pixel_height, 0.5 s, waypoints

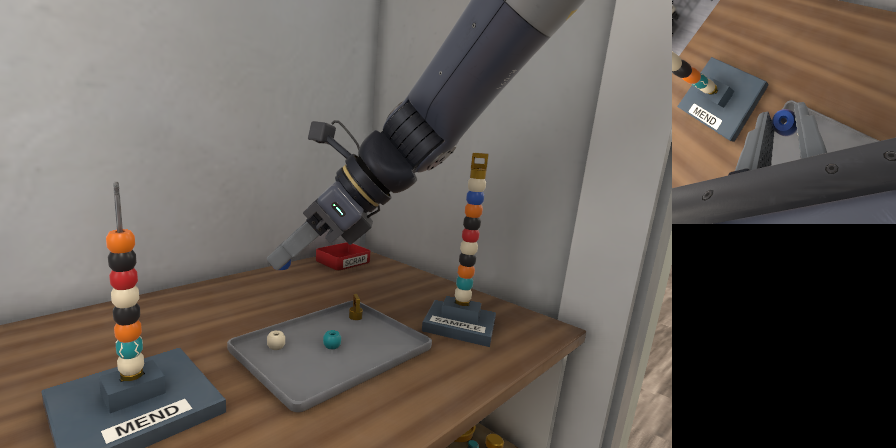R -60 171 516, -70 70 10, 14 0 99, 24. Base. Camera 314, 1 24 97, 100 -4 0

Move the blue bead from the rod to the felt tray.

R308315045501505500492 B500500500
